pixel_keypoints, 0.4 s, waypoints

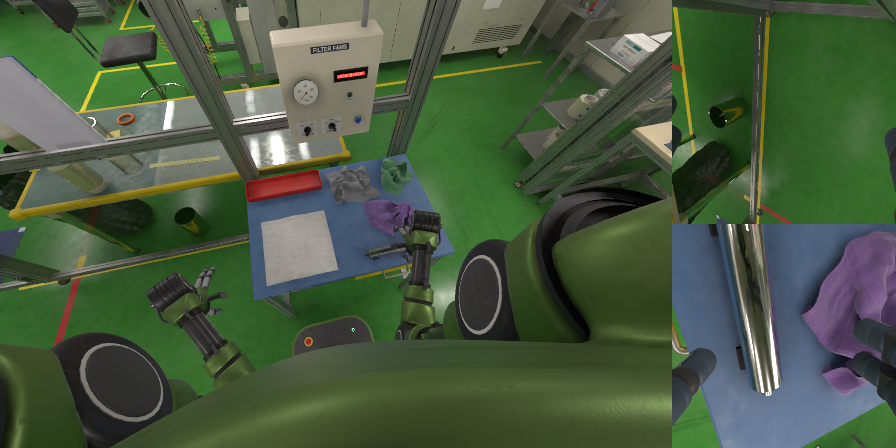R 260 75 915, -10 4 99, -21 -98 1, 87, tips 0 -53 145, 12 52 147, -12 52 147. L -426 234 805, -12 -3 99, 20 98 5, 126, tips 0 75 145, 12 -74 147, -12 -74 147. Base. Camera 1753, 0 -47 -88

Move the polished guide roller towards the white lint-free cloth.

R568528547561547535555514545t500507500i500493500m500493500 L362617500383628500373568500 B500500500
